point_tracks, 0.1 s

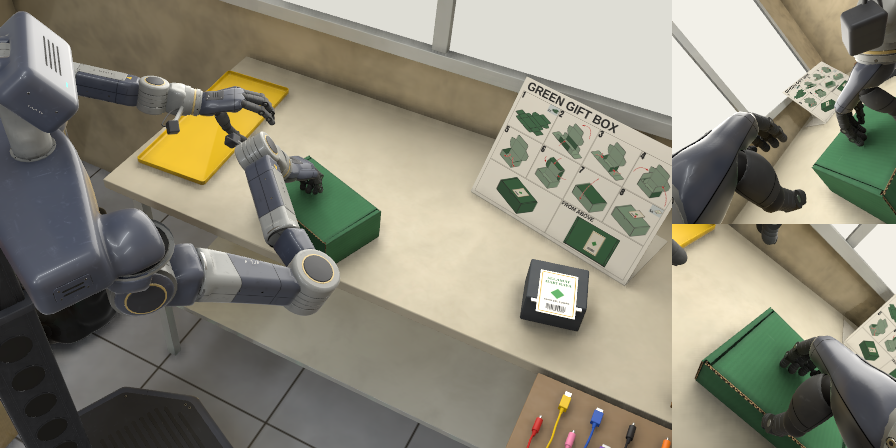R -94 -64 1716, 0 70 72, 63 -56 54, 64, tips 15 5 124, 21 85 126, 4 84 125, -13 89 121, -27 89 109. L -181 -215 1739, 60 52 61, -79 48 37, 68, tips 15 -5 125, 21 -88 125, 4 -88 125, -12 -89 122, -28 -90 109. Base. Camera 1263, 2 -71 -71
0: (290.7, 153.5, 1.630)
1: (280.2, 204.7, 1.693)
2: (305.2, 184.5, 1.738)
3: (0.015, 0.005, 0.124)
4: (0.021, 0.085, 0.126)
5: (0.004, 0.084, 0.125)
6: (-0.013, 0.089, 0.121)
7: (-0.027, 0.089, 0.109)
10: (218.1, 94.8, 1.666)
11: (240.5, 137.9, 1.755)
12: (269.7, 117.4, 1.723)
13: (0.015, -0.005, 0.125)
14: (0.021, -0.088, 0.125)
15: (0.004, -0.088, 0.125)
16: (-0.012, -0.089, 0.122)
17: (-0.028, -0.090, 0.109)
base: (0.000, 0.000, 0.000)

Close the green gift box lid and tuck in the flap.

0: (300.7, 152.2, 1.642)
1: (289.0, 203.7, 1.702)
2: (314.2, 183.7, 1.750)
3: (0.015, 0.006, 0.124)
4: (0.021, 0.088, 0.126)
5: (0.005, 0.086, 0.126)
7: (-0.027, 0.090, 0.109)
10: (218.5, 94.8, 1.667)
11: (240.7, 138.0, 1.756)
12: (270.0, 117.4, 1.724)
14: (0.021, -0.088, 0.126)
